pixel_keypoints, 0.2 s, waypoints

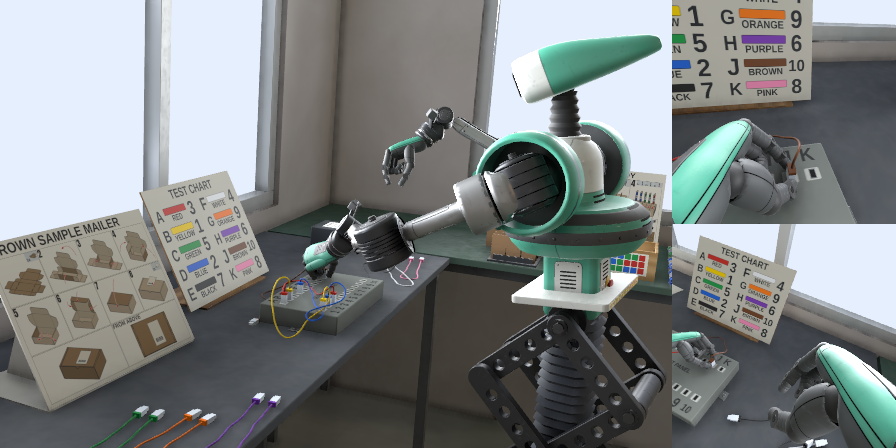R 160 -117 2287, -17 97 -18, -96 -12 26, 10, tips 15 29 124, 15 64 125, 6 44 74, -10 41 66, -22 39 60. L -30 125 2153, 14 65 75, 97 6 -23, 4, tips 15 -35 124, 17 -62 126, 6 -45 63, -10 -42 57, -22 -41 51. Base. Camera 635, 6 -98 -21

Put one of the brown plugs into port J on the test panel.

R582350481580415485569413486t500500500i499500500m500500500r500500500l500500500 L480515495493561495481560496t500502500i500498500m500500501r499500500l500500501 B500500500
